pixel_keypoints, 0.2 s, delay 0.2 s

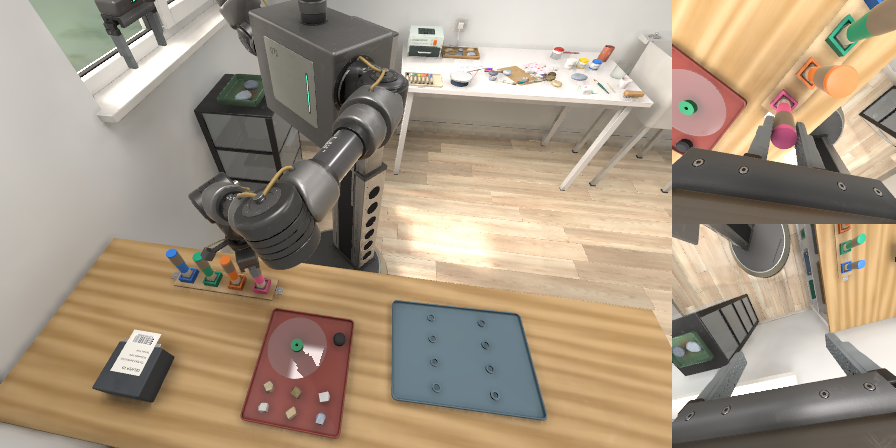R -460 -421 730, -5 58 81, -23 79 -57, 110. L -228 120 832, 1 63 77, -32 -73 60, 29. Base. Camera 1646, -2 -63 -78

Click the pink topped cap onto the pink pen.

R284154498325225498294261498 L407527505417560494419569515 B500500500
